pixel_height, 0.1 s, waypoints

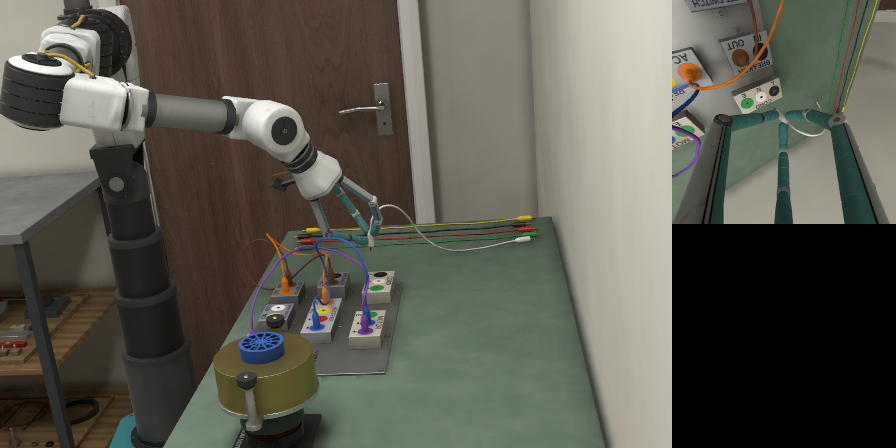R 0 540 1570, 47 81 36, 64 -59 48, 10, tips 0 -15 200, 9 3 198, -8 4 198. Base. Camera 664, -3 31 95, 99 11 0

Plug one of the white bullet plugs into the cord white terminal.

R373257076502500497490i490499496m509499497 B500500500
